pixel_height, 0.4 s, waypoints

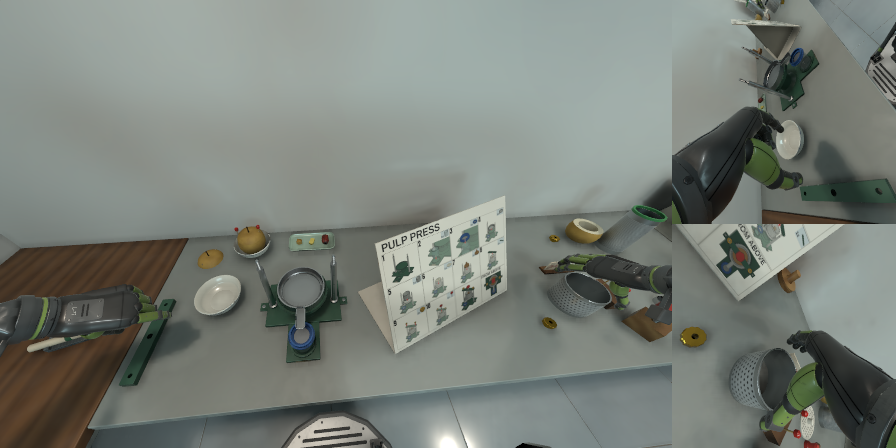R 683 539 332, 29 94 16, -48 0 88, 96, tips 15 -20 119, 21 114 119, 4 114 121, -12 114 117, -28 112 97. L -401 464 201, -11 94 32, -94 0 -34, 49, tips 15 -3 124, 15 -90 125, 6 -43 74, -10 -40 66, -22 -39 59. Base. Camera 627, 0 68 73, 100 0 0

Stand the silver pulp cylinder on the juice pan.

R579290064500500500500t500500500i500499500m500500500l500501500 L142321162t500500500m500500500r500500500l500500500 B500500500
